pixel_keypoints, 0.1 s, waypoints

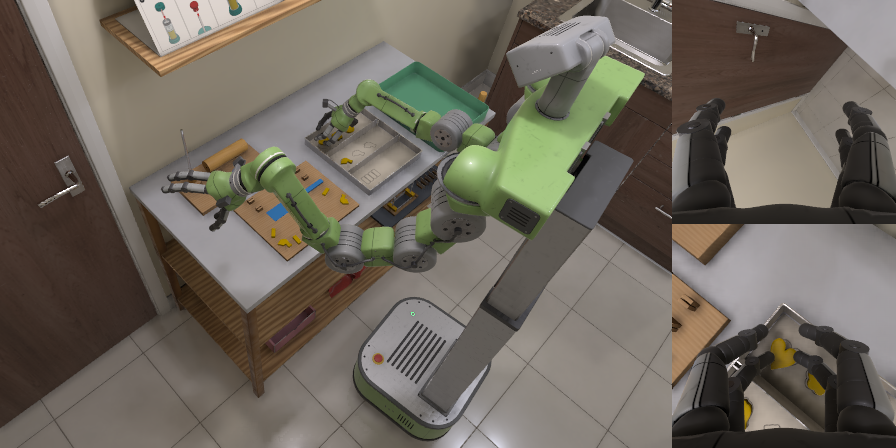R -47 -312 1809, -60 42 68, 9 -81 58, 33, tips 18 -25 146, 18 25 147, -18 19 147, -18 -20 147. L -332 -49 1204, -80 25 54, 57 58 58, 126, tips 18 74 147, 18 -74 147, -18 -74 147, -18 74 147. Base. Camera 2190, 8 -58 -81

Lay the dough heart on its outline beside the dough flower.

R506342513485376514486364510t500500500i500500500m500495499r500505499 L393446499380495500334438500 B500501500
